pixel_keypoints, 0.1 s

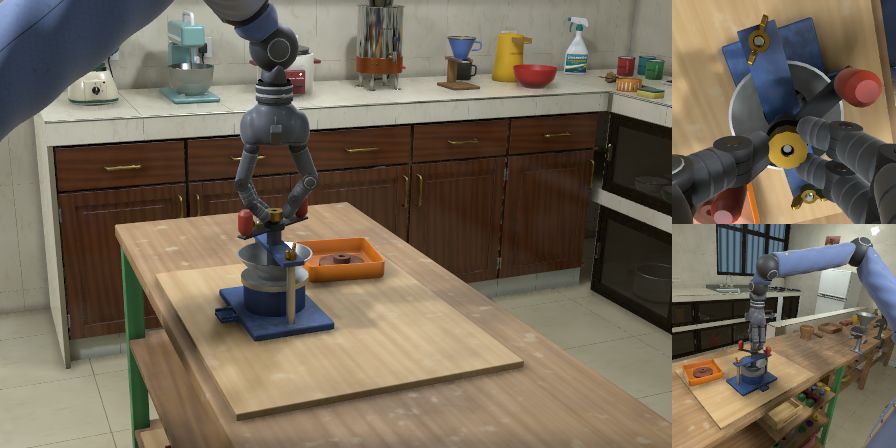R -100 -27 1444, -1 95 32, -100 0 -4, 18, tips 0 -21 176, 15 19 178, -15 20 178. Base. Camera 616, 2 -95 -30

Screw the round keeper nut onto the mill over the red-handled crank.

R439370500445476497433473503t500515494i500489496m500489496 B500500500
